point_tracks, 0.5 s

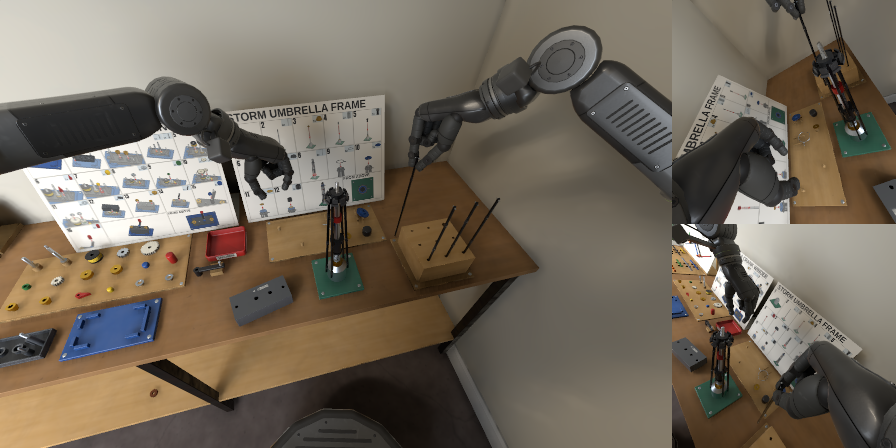R 145 -113 487, -26 73 63, -69 -60 41, 0, tips 15 38 124, 16 52 126, 7 45 66, -10 41 59, -22 41 53. L -129 -72 562, 1 67 75, -83 42 -37, 20, tips 15 -22 124, 15 -71 125, 6 -44 75, -10 -41 66, -21 -39 59. Base. Head 1 44. Camera 593, 0 -67 -74
0: (451.2, 90.5, 0.411)
1: (420.5, 162.9, 0.483)
2: (411.4, 157.3, 0.491)
3: (0.015, 0.038, 0.124)
4: (0.016, 0.052, 0.126)
5: (0.007, 0.045, 0.066)
6: (-0.010, 0.041, 0.059)
7: (-0.022, 0.041, 0.053)
10: (260.6, 135.5, 0.472)
11: (263.7, 191.7, 0.555)
12: (281.6, 184.5, 0.569)
13: (0.015, -0.022, 0.124)
14: (0.015, -0.071, 0.125)
15: (0.006, -0.044, 0.075)
16: (-0.010, -0.041, 0.066)
17: (-0.021, -0.039, 0.059)
base: (0.000, 0.000, 0.000)
head: (0.019, 0.766)

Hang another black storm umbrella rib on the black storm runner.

0: (400.9, 90.8, 0.419)
1: (384.3, 163.7, 0.489)
2: (373.9, 160.1, 0.493)
3: (0.015, 0.044, 0.123)
4: (0.017, 0.046, 0.124)
6: (-0.010, 0.041, 0.060)
7: (-0.021, 0.041, 0.053)
10: (260.5, 135.5, 0.473)
11: (263.6, 191.7, 0.555)
12: (281.5, 184.5, 0.569)
13: (0.015, -0.021, 0.125)
15: (0.006, -0.043, 0.074)
16: (-0.010, -0.041, 0.067)
head: (0.017, 0.765)
